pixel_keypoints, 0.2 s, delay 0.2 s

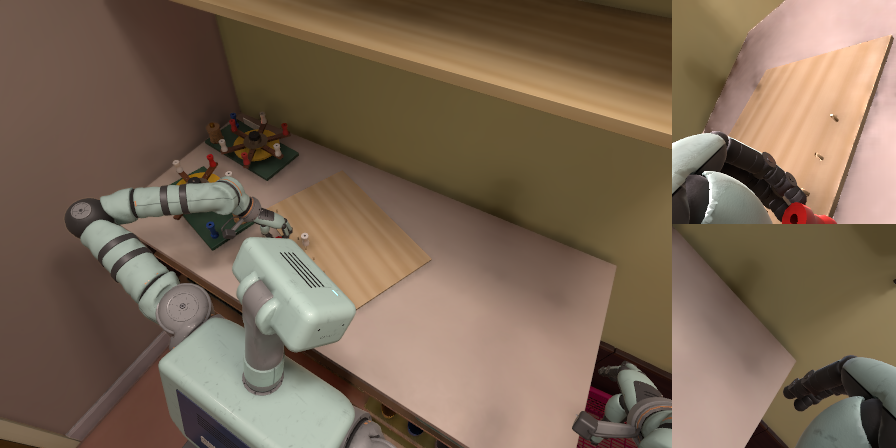R 376 254 533, 2 61 79, 53 -68 51, 81, tips 13 -10 103, 18 89 104, 3 90 105. L -157 41 1027, 4 61 79, -99 10 -3, 14, tips 13 -26 105, 21 -53 105, 6 -53 106. Base. Camera 919, -3 -61 -79

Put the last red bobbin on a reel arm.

R818729501757817501769720501 L399453521405498518413494520t502488496i499506499m499505498 B500500500
